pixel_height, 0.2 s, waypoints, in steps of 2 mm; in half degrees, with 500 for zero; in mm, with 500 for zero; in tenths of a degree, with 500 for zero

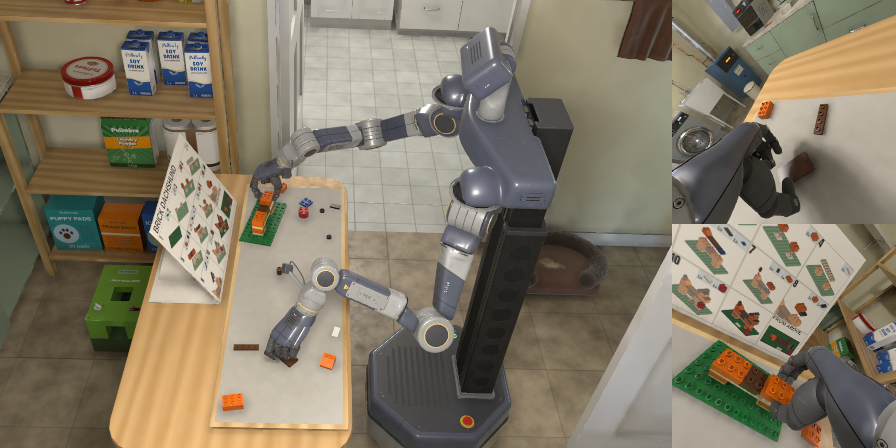R -155 1313 1554, 1 100 0, -98 1 20, 26, tips 15 25 124, 24 67 126, 6 67 125, -10 42 56, -22 42 51. L -70 1357 1015, 0 100 1, 70 0 72, 23, tips 17 -21 106, 16 -73 108, 6 -43 74, -10 -41 66, -21 -39 59. Base. Camera 2253, 3 67 74, 100 -4 0

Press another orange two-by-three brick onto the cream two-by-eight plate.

R266197467500500500486t502518495i499490497m500491497r500499501l500500500 L285350448500500500501t500500501i500500500m500499499r500500500l500500500 B500500500
